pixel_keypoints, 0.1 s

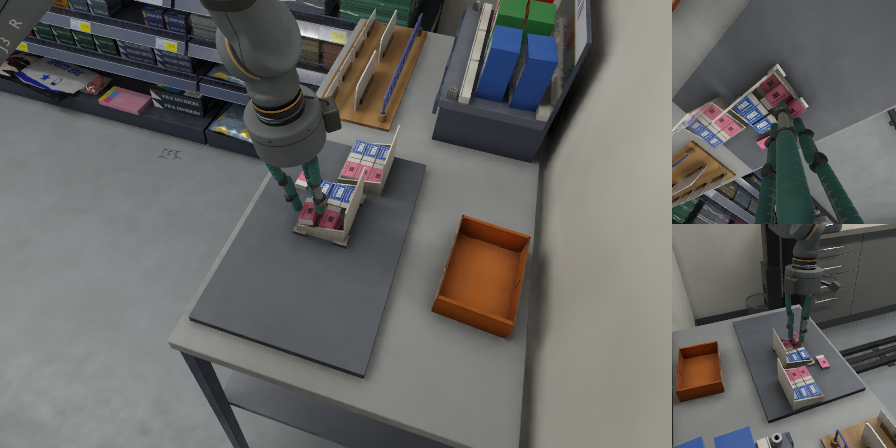R -43 -41 751, 14 54 83, -22 83 -50, 29. Camera 1483, 4 -62 -78

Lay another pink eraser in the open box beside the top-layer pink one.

R460383504482441500473473505
